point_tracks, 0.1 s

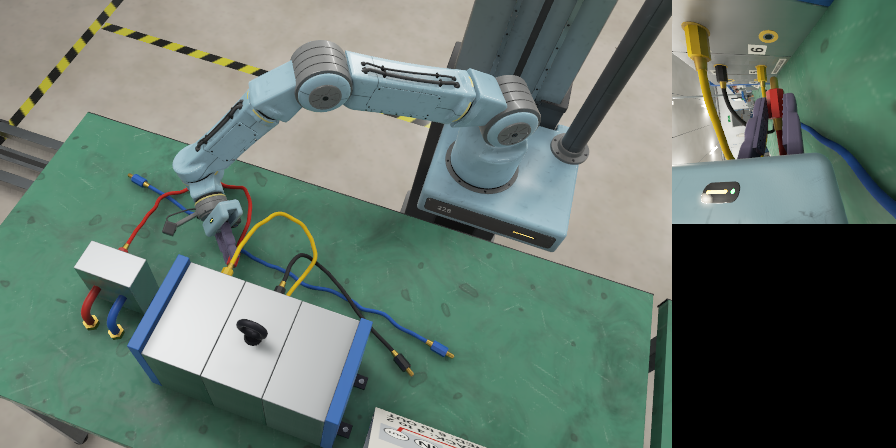R -206 62 1144, 36 91 -22, -48 38 79, 17. Base. Camera 1069, 6 -52 -85
0: (209.0, 199.4, 1.170)
1: (231.6, 252.1, 1.130)
2: (225.1, 258.5, 1.159)
base: (0.000, 0.000, 0.000)

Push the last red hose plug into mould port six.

0: (217.0, 211.1, 1.165)
1: (233.1, 266.9, 1.124)
2: (230.2, 270.1, 1.141)
